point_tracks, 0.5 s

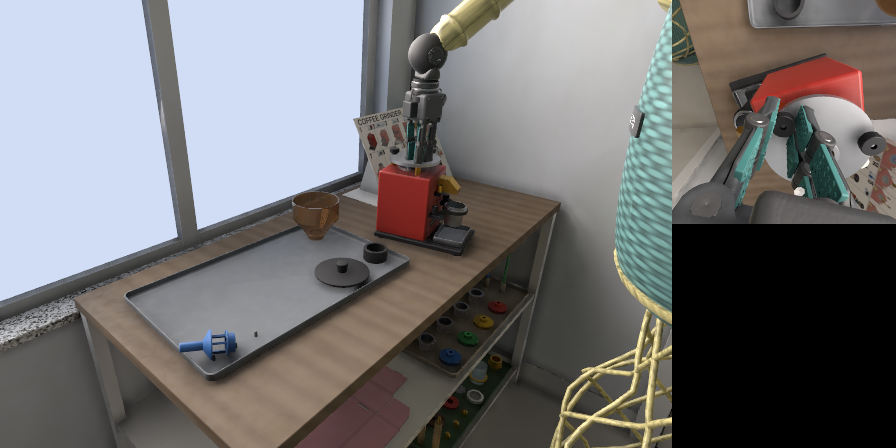R 206 -174 1108, -1 91 42, -47 -37 80, 20. Base. Camera 1327, 1 -91 -42
0: (422.6, 103.1, 1.058)
1: (423.4, 154.7, 1.092)
2: (413.4, 150.7, 1.124)
base: (0.000, 0.000, 0.000)

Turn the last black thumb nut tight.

0: (422.6, 100.8, 1.056)
1: (425.7, 153.2, 1.084)
2: (411.0, 147.9, 1.127)
